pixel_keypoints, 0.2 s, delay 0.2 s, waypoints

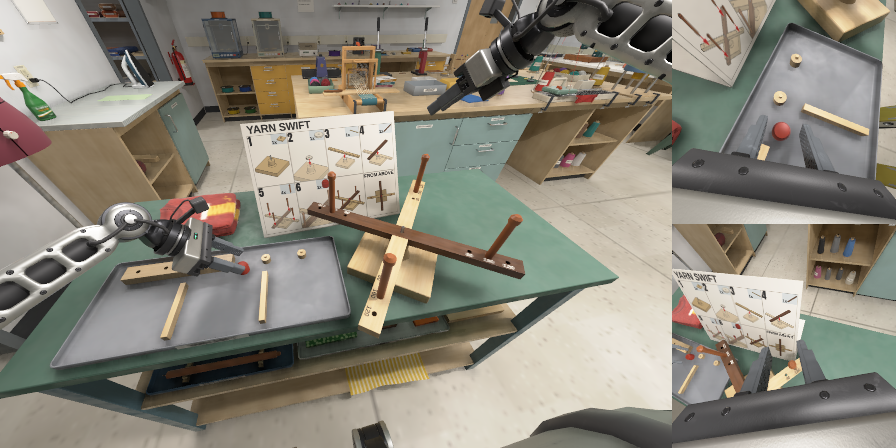R 224 -254 482, -44 19 88, 76 -44 48, 36. L -229 83 520, 61 41 68, 35 63 -69, 46. Base. Head -13 43. Camera 462, 0 -73 -68

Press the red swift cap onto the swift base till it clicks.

R663253498595326500609319499 L351537533405577531404546528 B500500500 E500500
